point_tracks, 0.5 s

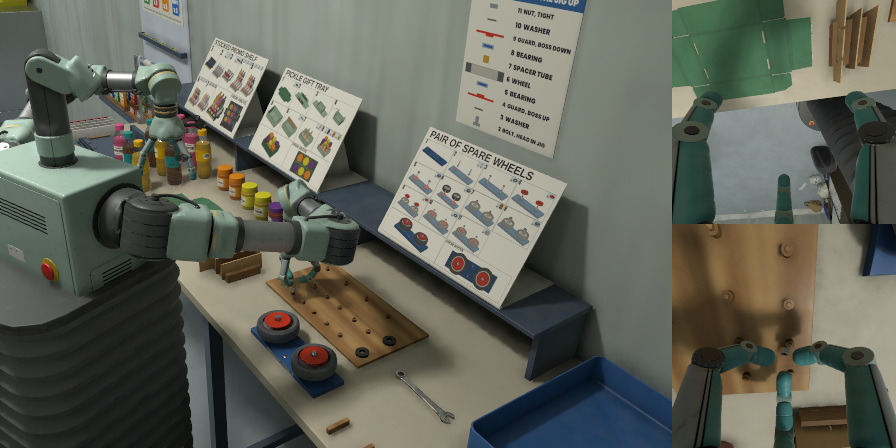R -109 151 1647, -5 91 42, -100 -2 -7, 23, tips 0 -20 133, 17 9 133, -17 10 133. L -449 -152 1721, -4 89 46, 84 28 -46, 142, tips 0 82 147, 71 -41 147, -71 -41 147. Base. Camera 923, 4 -89 -46
0: (293.9, 239.9, 1.597)
1: (301.3, 281.3, 1.649)
2: (284.7, 281.1, 1.646)
3: (0.000, -0.020, 0.133)
4: (0.017, 0.009, 0.133)
5: (-0.017, 0.010, 0.133)
10: (166.0, 124.6, 1.666)
11: (191.5, 174.3, 1.684)
12: (148.4, 160.0, 1.759)
13: (0.000, 0.082, 0.147)
14: (0.071, -0.041, 0.147)
15: (-0.071, -0.041, 0.147)
base: (0.000, 0.000, 0.000)

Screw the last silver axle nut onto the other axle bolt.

0: (293.2, 235.8, 1.625)
1: (300.2, 279.8, 1.659)
2: (284.4, 281.1, 1.645)
4: (0.018, 0.010, 0.133)
10: (166.0, 124.6, 1.667)
11: (191.5, 174.3, 1.684)
12: (148.4, 160.0, 1.759)
